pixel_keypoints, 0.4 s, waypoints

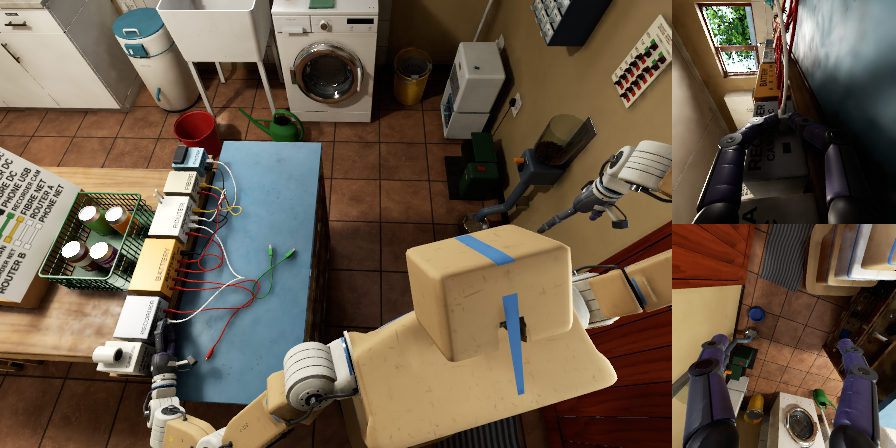R 604 -3 904, 3 48 88, -97 23 -9, 126, tips 0 -74 146, 0 74 147. L -500 295 1026, -23 -81 54, 6 54 84, 5, tips 0 11 145, 0 -11 145. Base. Camera 1077, -3 -48 -88

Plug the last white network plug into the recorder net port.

R758459499754488499703506500 L327710488333652499328646494t500504500i500497500 B500500500
